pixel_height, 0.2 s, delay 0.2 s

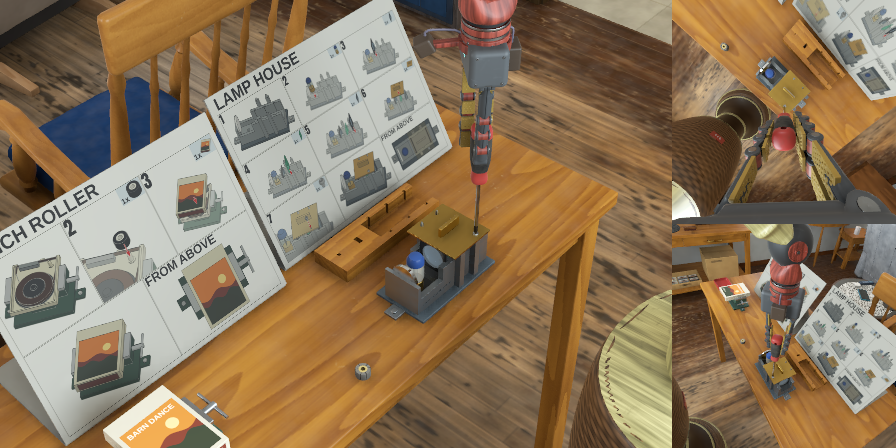R 164 940 1217, 0 100 0, -6 0 100, 31. Base. Camera 1206, -3 67 75, 100 4 0

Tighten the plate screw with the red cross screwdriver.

R481143266501388500491 B500500500
